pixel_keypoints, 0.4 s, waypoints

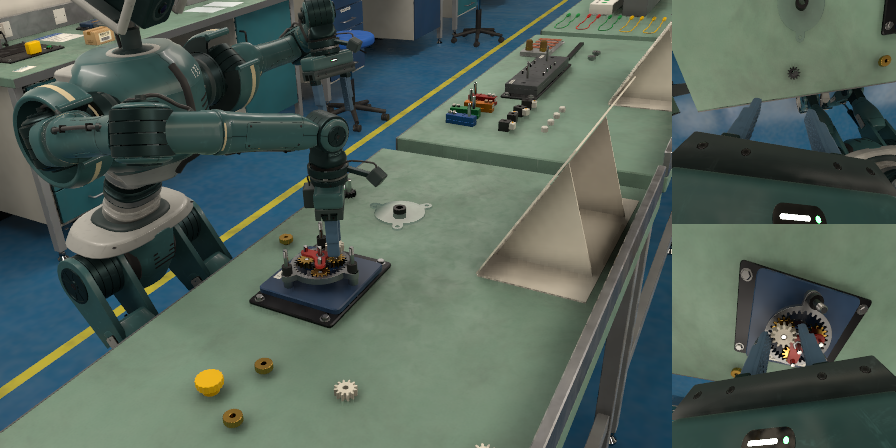R -3 33 1214, 7 88 47, -4 47 -88, 39. L 0 -255 1526, 18 93 30, -79 32 -52, 61. Base. Camera 669, -6 -88 -46

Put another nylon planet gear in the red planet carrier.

R491406486497489487495513486 L489246500
